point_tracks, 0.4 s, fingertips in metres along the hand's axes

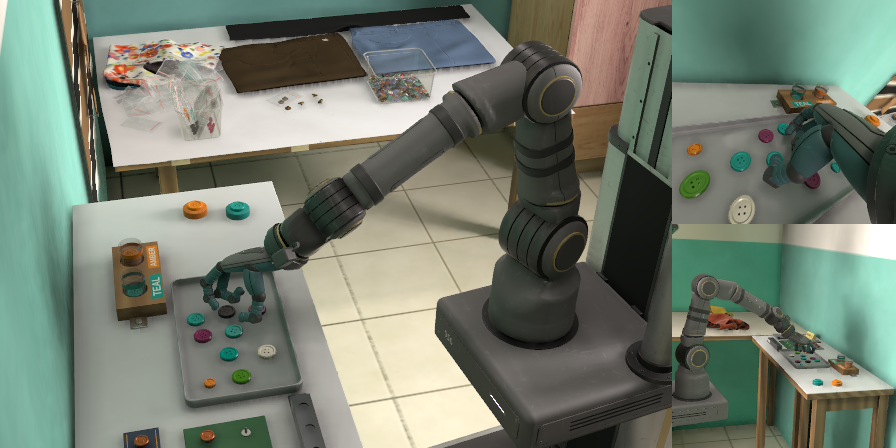R -146 125 1255, -26 95 18, -84 -32 44, 21, tips 14 16 90, 14 63 92, 5 36 62. Base. Camera 847, 0 -82 -57
0: (248.5, 231.5, 1.233)
1: (238.8, 321.5, 1.245)
2: (214.5, 310.3, 1.264)
3 thumb: (0.014, 0.016, 0.090)
4 index: (0.014, 0.063, 0.092)
5 middle: (0.005, 0.036, 0.062)
base: (0.000, 0.000, 0.000)

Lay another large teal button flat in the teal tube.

0: (261.2, 238.8, 1.228)
1: (250.3, 328.8, 1.241)
2: (226.4, 317.1, 1.260)
3 thumb: (0.014, 0.015, 0.091)
4 index: (0.013, 0.063, 0.092)
